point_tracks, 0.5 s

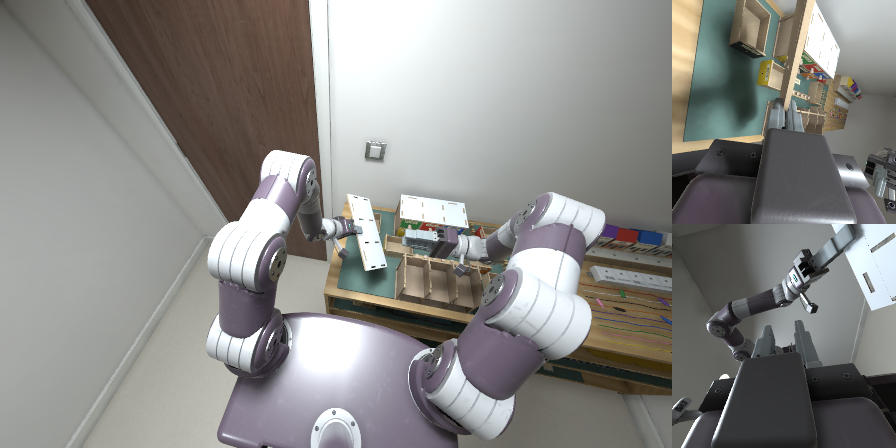R 211 41 657, -98 -16 14, 2 59 81, 30. L 82 25 841, 67 4 74, 71 -32 -63, 6. Base. Camera 968, 0 -59 -81
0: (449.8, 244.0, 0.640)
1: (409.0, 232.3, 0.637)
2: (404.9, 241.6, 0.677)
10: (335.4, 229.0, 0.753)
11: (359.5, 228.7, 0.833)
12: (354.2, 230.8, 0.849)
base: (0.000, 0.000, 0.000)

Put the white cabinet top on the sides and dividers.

0: (449.6, 244.0, 0.640)
1: (408.8, 232.3, 0.637)
2: (404.7, 241.5, 0.677)
10: (322.0, 226.2, 0.728)
11: (355.6, 227.5, 0.770)
12: (352.8, 229.9, 0.786)
